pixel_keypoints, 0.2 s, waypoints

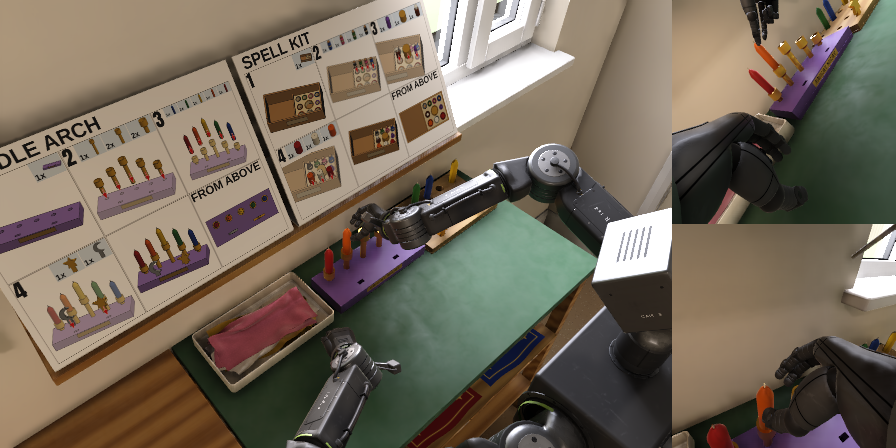R 44 13 1268, -61 47 64, 13 -74 66, 33, tips 12 17 104, 20 62 105, 5 62 105, -8 34 55, -18 33 50. L 19 274 1157, -4 57 82, 23 81 -55, 38, tips 13 -14 105, 18 -64 105, 3 -64 105, -10 -65 102, -23 -67 92. Base. Camera 1091, 0 -70 -72

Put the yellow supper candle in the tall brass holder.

R570463504533513505535492502t501502500i500499500m500499500l501499500 L511659500511711502505676499t500500500i500501500m500501500r500501500l500500500 B500500500
